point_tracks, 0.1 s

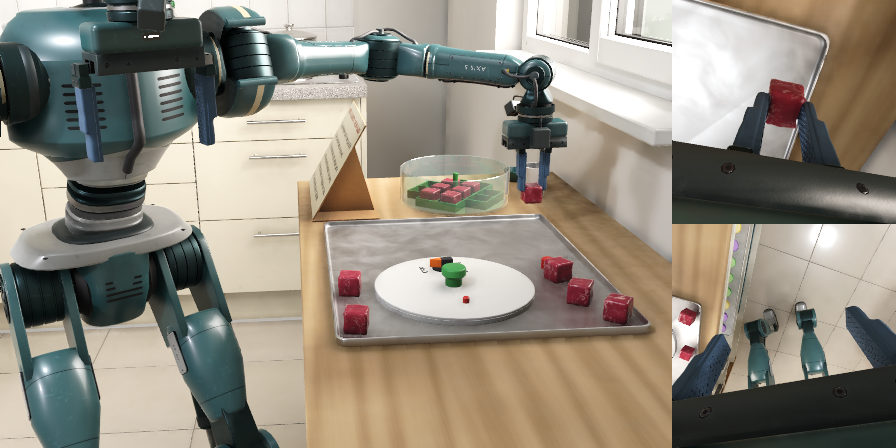R -189 -86 803, 2 95 31, -83 19 -52, 110. L 373 -76 1478, 3 95 30, 100 -5 5, 29. Base. Camera 492, -2 -95 -31
0: (140.0, 20.0, 0.766)
1: (209.4, 131.5, 0.837)
2: (89.2, 148.7, 0.769)
10: (534.0, 120.2, 1.441)
11: (543.7, 182.3, 1.479)
12: (518.1, 183.4, 1.477)
base: (0.000, 0.000, 0.000)

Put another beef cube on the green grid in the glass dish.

0: (140.0, 19.9, 0.766)
1: (209.4, 131.4, 0.837)
2: (89.3, 148.6, 0.769)
10: (526.7, 102.1, 1.466)
11: (536.0, 163.9, 1.502)
12: (510.7, 164.2, 1.504)
